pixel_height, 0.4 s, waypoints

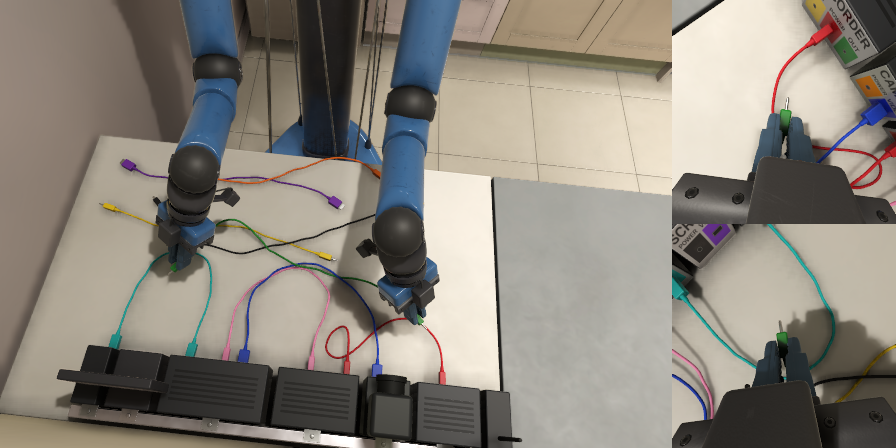R -269 815 286, -30 88 -36, -77 0 64, 10. L 172 814 187, 26 91 -33, -78 0 -62, 10. Base. Camera 888, 3 91 41, 100 -3 0

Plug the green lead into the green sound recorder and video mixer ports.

R228304072495460502490 L423339073499551500490 B500500500
